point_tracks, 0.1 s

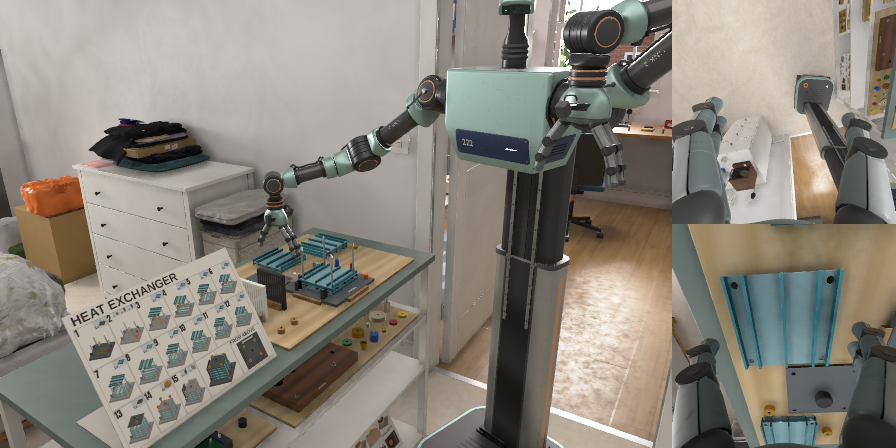R -201 85 1855, 3 94 33, 81 17 -56, 126, tips 0 -81 142, 12 80 143, -12 80 143. L 433 -96 961, 3 94 34, -60 -25 76, 126, tips 0 75 145, 12 -74 147, -12 -74 147. Base. Camera 759, -3 -94 -33
0: (274.8, 214.7, 1.815)
1: (261.6, 243.4, 1.895)
2: (293.3, 251.5, 1.814)
3: (0.000, -0.081, 0.142)
4: (0.012, 0.080, 0.143)
5: (-0.012, 0.080, 0.143)
10: (583.8, 101.7, 0.921)
11: (539.3, 162.8, 1.016)
12: (616.0, 177.0, 0.906)
13: (0.000, 0.075, 0.145)
14: (0.012, -0.074, 0.147)
15: (-0.012, -0.074, 0.147)
base: (0.000, 0.000, 0.000)

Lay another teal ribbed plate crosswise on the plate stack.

0: (275.2, 216.8, 1.818)
1: (262.0, 245.3, 1.899)
2: (293.8, 253.6, 1.818)
4: (0.012, 0.080, 0.144)
5: (-0.012, 0.080, 0.144)
10: (584.1, 101.6, 0.921)
11: (539.5, 162.6, 1.017)
12: (616.2, 176.9, 0.906)
